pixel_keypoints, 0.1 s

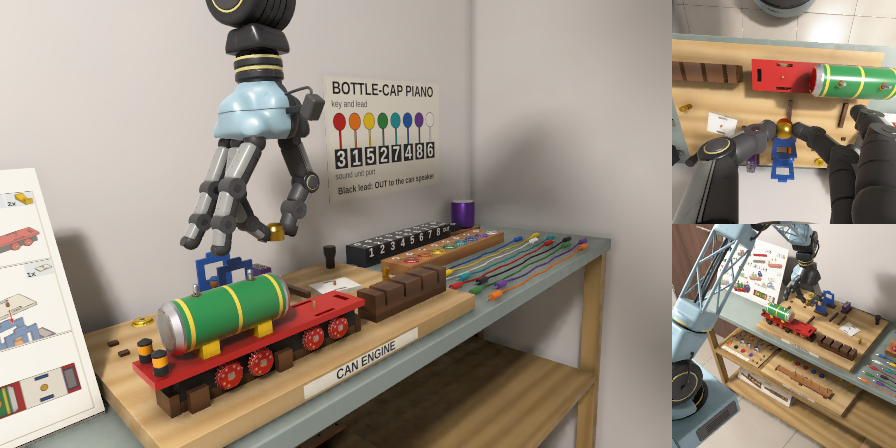R -80 -2 588, 8 98 17, -73 17 -66, 18, tips 0 -22 175, 30 95 176, 0 19 177, -30 102 174. Camera 280, -6 -98 -19

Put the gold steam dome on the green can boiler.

R422353467439495463427500471t500525488i500500500m500462481r500507496
